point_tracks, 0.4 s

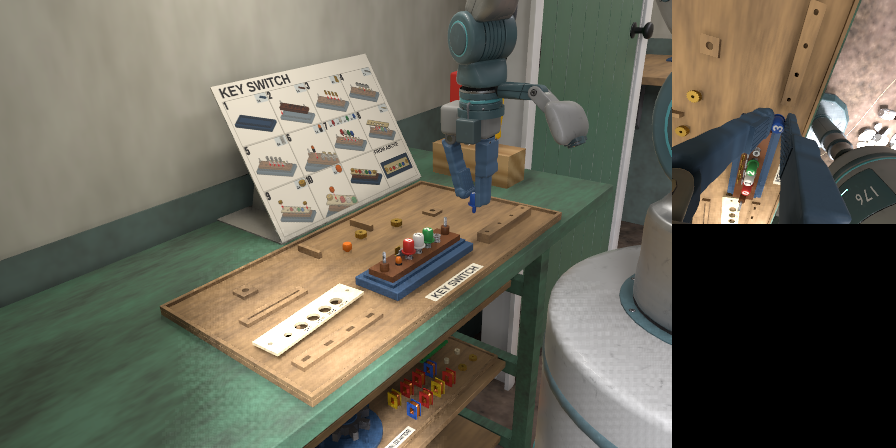R 231 -44 942, 9 91 40, 72 22 -66, 14. Camera 442, -6 -91 -40
0: (479.5, 122.3, 0.894)
1: (469.3, 193.6, 0.953)
2: (488.2, 197.6, 0.930)

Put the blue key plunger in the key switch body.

0: (443.4, 123.1, 0.855)
1: (437.5, 198.5, 0.909)
2: (452.9, 201.6, 0.891)
